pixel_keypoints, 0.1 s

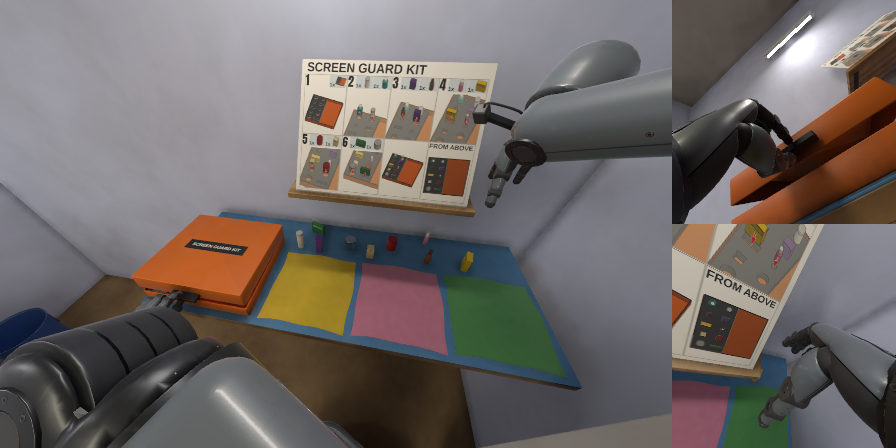R 328 -76 460, 0 74 67, 57 -55 61, 96, tips 17 -13 122, 29 106 123, 6 107 125, -18 107 121. L -423 198 596, 18 -54 82, -3 83 55, 4, tips 17 -31 123, 25 -59 125, 6 -44 74, -13 -40 66. Base. Head 35 42. Camera 628, 0 -74 -67

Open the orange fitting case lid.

R691353501 L297666479341610489337597483t500499500i500497501m500500501r500500501 B500500500
